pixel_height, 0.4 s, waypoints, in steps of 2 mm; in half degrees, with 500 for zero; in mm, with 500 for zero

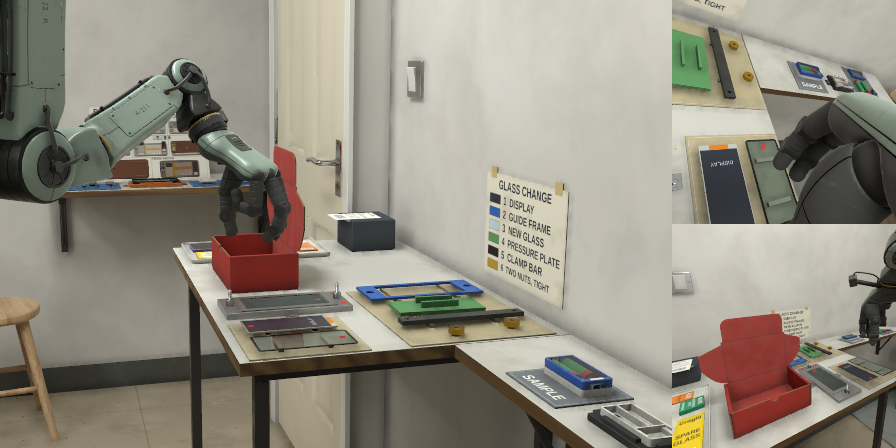R -136 275 1460, 0 100 0, 90 1 -44, 57, tips 20 18 149, 30 94 150, 8 94 150, -13 49 80. Camera 1288, 0 18 98, 100 -1 0

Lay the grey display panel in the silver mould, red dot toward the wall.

R278262478500550500501t500499500i500500500m500500500r500500500
